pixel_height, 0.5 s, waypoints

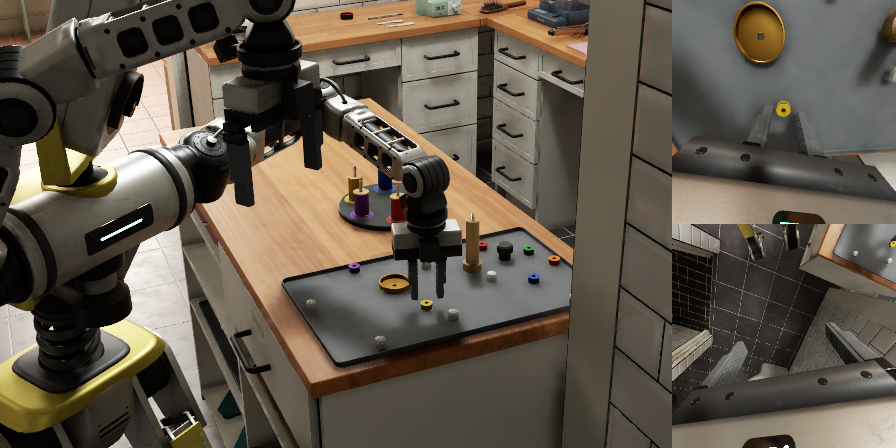R -84 416 1002, 0 100 0, 60 0 80, 110. L 113 809 1411, 0 100 0, 100 0 5, 32. Base. Camera 848, -2 43 90, 100 5 0

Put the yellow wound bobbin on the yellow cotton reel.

R279175432 L426300018501500500500 B500500500
